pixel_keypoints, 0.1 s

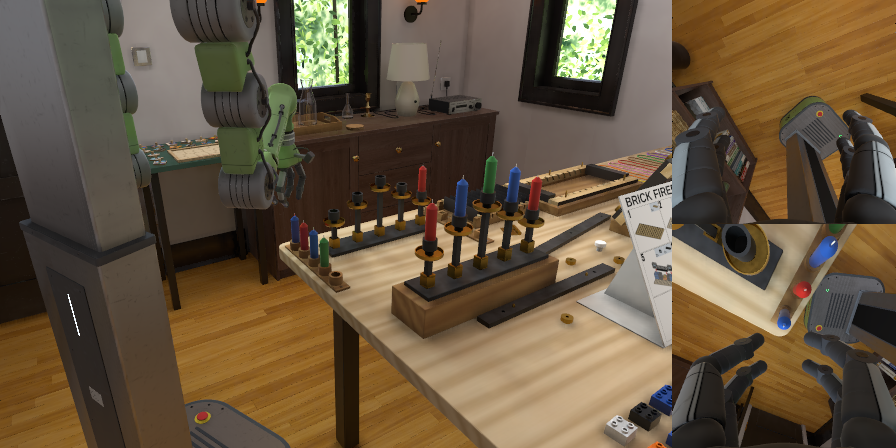R -132 -71 1297, 2 91 42, -48 37 -79, 43, tips 18 -29 146, 18 30 146, -18 29 146, -18 -29 146. L -697 -41 1391, 1 92 40, 99 -7 13, 126, tips 18 74 147, 18 -74 147, -18 -74 147, -18 74 147. Base. Camera 599, -2 -92 -40

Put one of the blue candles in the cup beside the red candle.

R448402502457461498446471503t500499500i500501500m500500500r500500500 L250418500285475500232480500 B500500500
